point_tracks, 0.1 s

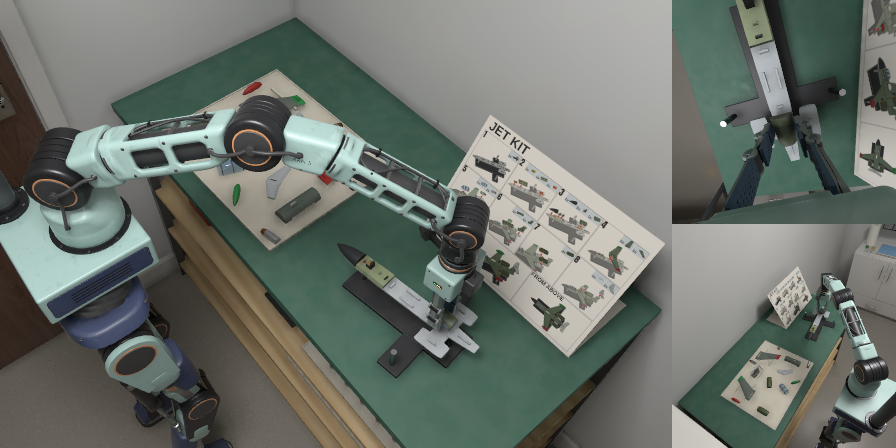R 205 168 1249, 0 60 80, 68 -58 44, 35. Base. Camera 1203, 0 -60 -80
0: (450.7, 277.0, 1.153)
1: (432.8, 319.7, 1.237)
2: (450.4, 301.2, 1.261)
base: (0.000, 0.000, 0.000)

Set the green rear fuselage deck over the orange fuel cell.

0: (450.9, 277.3, 1.154)
1: (433.5, 319.5, 1.239)
2: (450.1, 301.9, 1.262)
